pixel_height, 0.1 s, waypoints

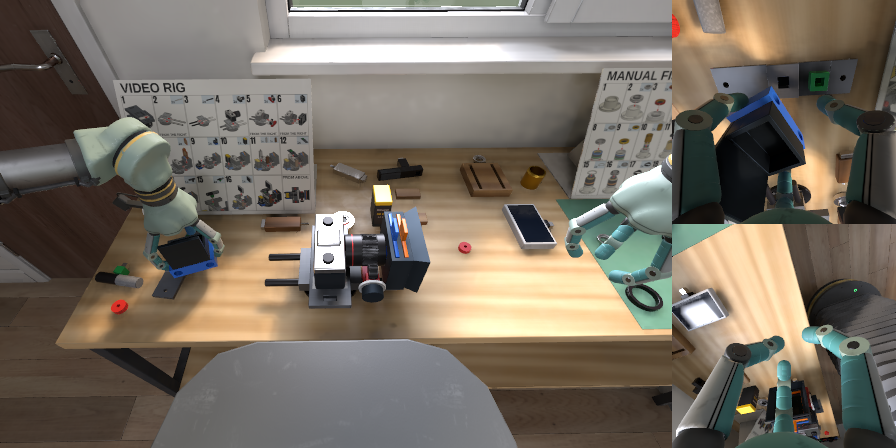R 392 377 262, 0 100 0, -75 0 -66, 32, tips 0 -8 147, 28 16 147, -27 16 147. L -295 512 374, 0 100 0, -33 0 94, 88, tips 0 50 147, 46 -26 147, -47 -26 147. Base. Head -1 49. Camera 567, 0 76 65, 100 0 0

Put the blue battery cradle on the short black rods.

R602254191500501500501t500501501i500500500m501500500 L194249054500485499486t500500500i454507487m546507488 B501499500
